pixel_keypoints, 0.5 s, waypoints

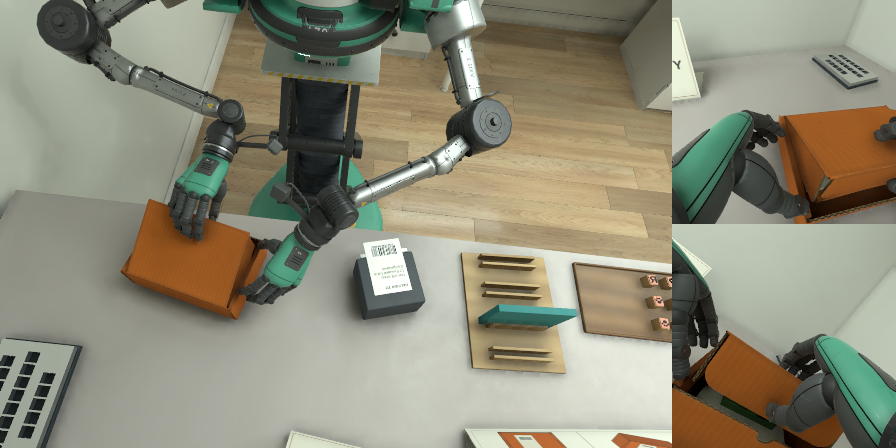R -256 6 787, -23 87 44, -21 39 -89, 42, tips 15 19 125, 21 76 125, 4 76 125, -13 75 122, -28 73 109. L -160 87 794, -66 16 74, 24 -89 40, 83, tips 15 2 124, 21 -96 125, 4 -96 125, -13 -97 122, -27 -95 107. Base. Camera 1689, 6 -45 -89

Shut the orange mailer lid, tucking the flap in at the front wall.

R377419515376498500364511517t501504500i500497500m500497499r500499500l500500500 L453558508426534505411600509t498494500i500505500m500505500r500504500l500504502 B500500500
